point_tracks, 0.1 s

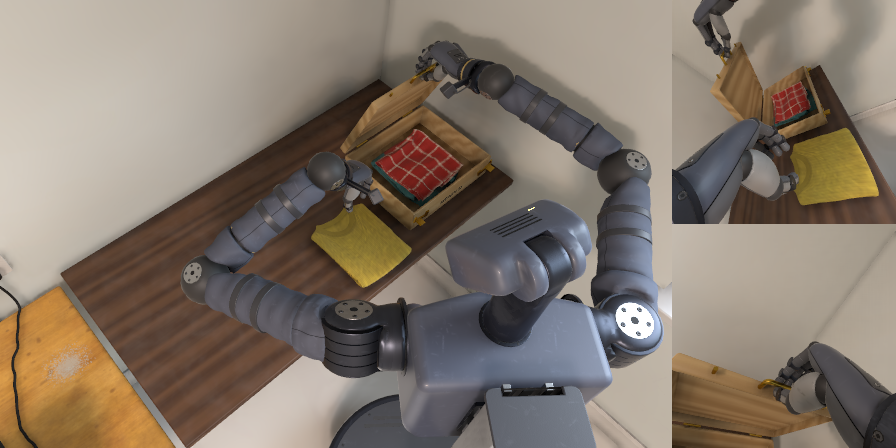R 204 -360 1376, -39 14 91, -37 -93 -2, 0, tips 15 38 124, 21 52 125, 4 54 125, -13 61 122, -29 50 109. L 44 -54 1309, -3 57 82, -54 68 -49, 34, tips 15 -22 124, 21 -72 125, 4 -72 125, -13 -72 122, -28 -74 109. Base. Camera 1266, 4 -57 -82
0: (450.2, 50.3, 1.267)
1: (423.0, 74.8, 1.376)
2: (419.8, 66.9, 1.376)
3: (0.015, 0.038, 0.124)
4: (0.021, 0.052, 0.125)
5: (0.004, 0.054, 0.125)
6: (-0.013, 0.061, 0.122)
7: (-0.029, 0.050, 0.109)
10: (358.0, 164.2, 1.210)
11: (348.2, 207.0, 1.295)
12: (360.7, 190.9, 1.322)
13: (0.015, -0.022, 0.124)
14: (0.021, -0.072, 0.125)
15: (0.004, -0.072, 0.125)
16: (-0.013, -0.072, 0.122)
17: (-0.028, -0.074, 0.109)
base: (0.000, 0.000, 0.000)

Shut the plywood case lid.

0: (456.3, 56.4, 1.262)
1: (427.8, 79.9, 1.372)
2: (424.7, 72.0, 1.371)
3: (0.017, 0.050, 0.119)
4: (0.020, 0.050, 0.124)
5: (0.005, 0.048, 0.123)
6: (-0.012, 0.059, 0.121)
7: (-0.027, 0.050, 0.109)
10: (358.2, 164.5, 1.209)
11: (348.3, 207.2, 1.294)
12: (360.8, 191.1, 1.321)
16: (-0.012, -0.072, 0.122)
